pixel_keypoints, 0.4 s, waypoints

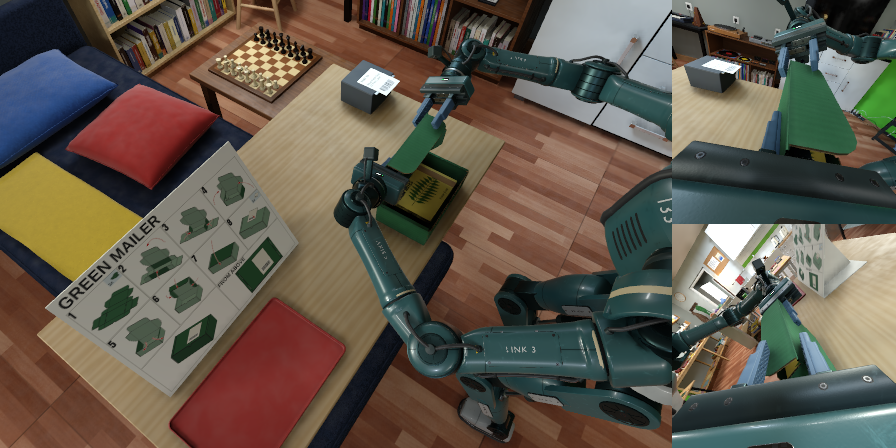R 208 -234 960, -53 81 -23, -66 -23 71, 43. L 143 -143 952, 54 -55 64, 83 47 -30, 10. Base. Camera 1704, 0 -53 -85

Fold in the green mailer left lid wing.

R613294507598353511578350506 L537443500565407502557401499 B500500500
